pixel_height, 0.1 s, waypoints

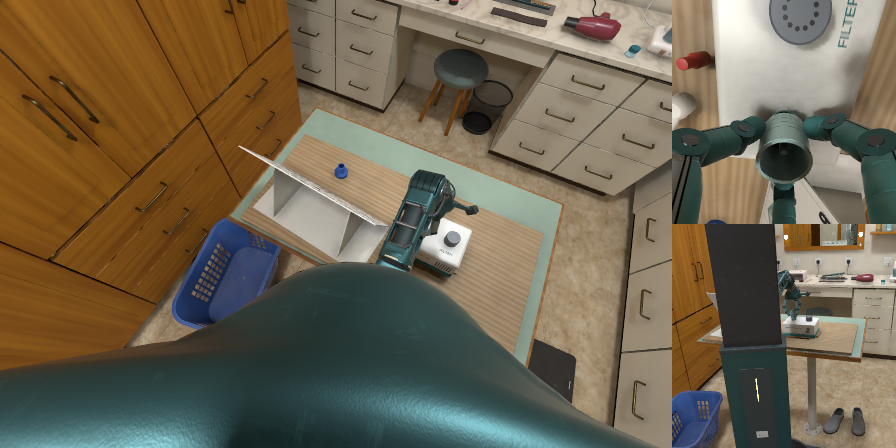R 246 751 394, 0 100 0, -79 0 -61, 36, tips 0 -26 154, 23 13 153, -23 13 154. Base. Head 9 63. Camera 894, 0 89 46, 100 0 0

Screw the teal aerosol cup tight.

R422220142500547501484t500510494i488493493m514492492 B500500500 E498500
